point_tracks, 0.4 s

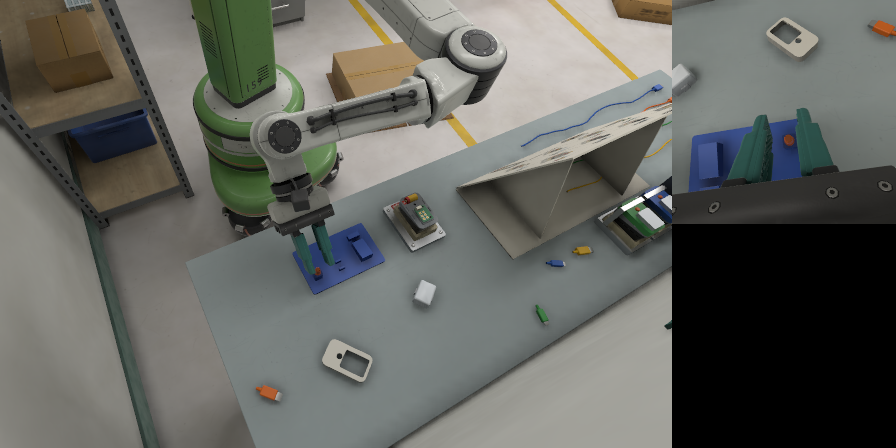R -30 65 697, 29 91 28, -88 37 -29, 26. Camera 1499, 7 -52 -85
0: (295.3, 196.3, 0.663)
1: (329.2, 255.3, 0.704)
2: (305.5, 266.0, 0.691)

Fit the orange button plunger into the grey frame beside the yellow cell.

0: (295.7, 198.8, 0.669)
1: (329.2, 257.3, 0.710)
2: (305.6, 267.9, 0.697)
